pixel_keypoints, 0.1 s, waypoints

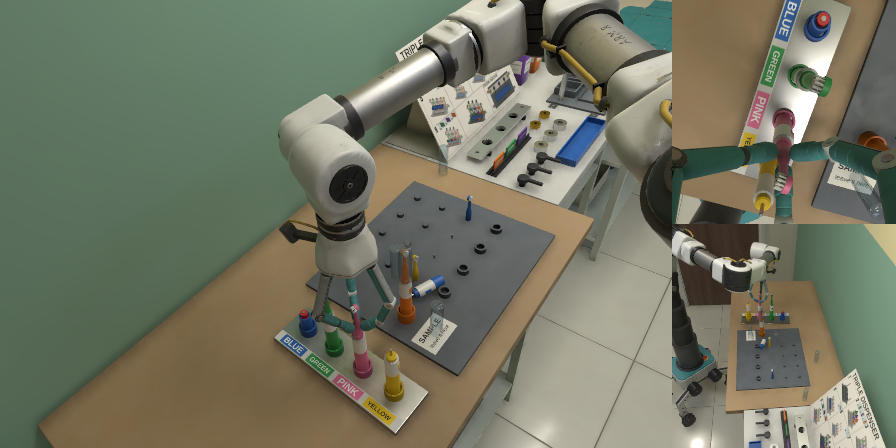R 32 150 743, 12 73 67, 80 -48 37, 10, tips 0 -12 197, 9 7 197, -10 5 197. Base. Camera 1610, -11 -73 -67

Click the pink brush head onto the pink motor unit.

R511561490507654487530628495t500491501i509503501m493504501 B500499500
